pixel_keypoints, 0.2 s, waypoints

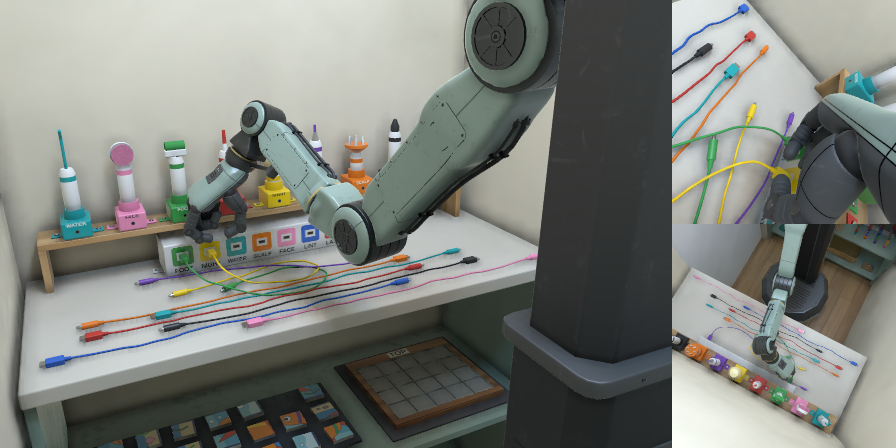R -240 31 1216, 4 84 55, -94 22 -27, 11, tips 23 35 129, 23 77 131, 8 53 90, -13 49 79. Base. Camera 533, -2 -94 -35

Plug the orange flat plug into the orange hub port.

R436444532456518521444519531t500500500i499500500m500500500r500500499
